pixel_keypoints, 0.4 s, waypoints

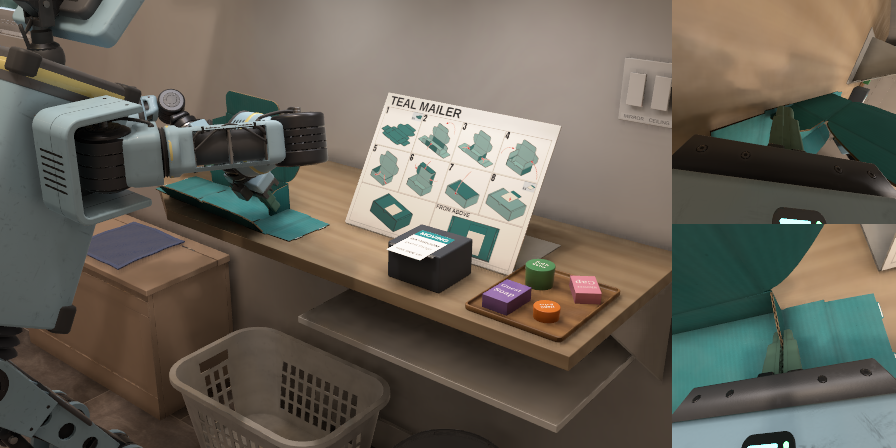R -143 -43 1958, 43 56 71, 73 26 -64, 2. L -298 -131 2169, 57 79 -20, 45 -51 -73, 0. Base. Camera 738, -2 -92 -38

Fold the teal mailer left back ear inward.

R410434504434481502438484504 L347367494376418496374425496 B500500500
